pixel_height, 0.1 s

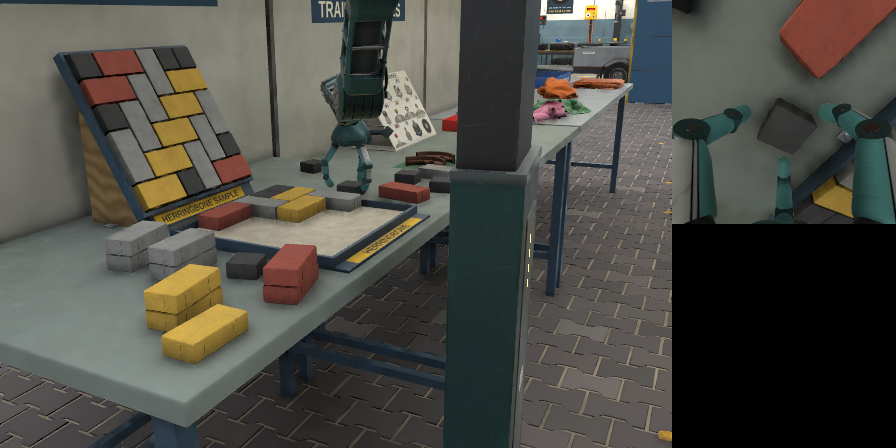R 31 378 1600, 0 100 0, -45 0 -89, 88, tips 0 -51 153, 46 26 153, -46 26 152. Base. Camera 414, -1 29 96, 100 2 0

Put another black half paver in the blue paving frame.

R351182029500500500482t500510500i490494500m510494500 B500500500
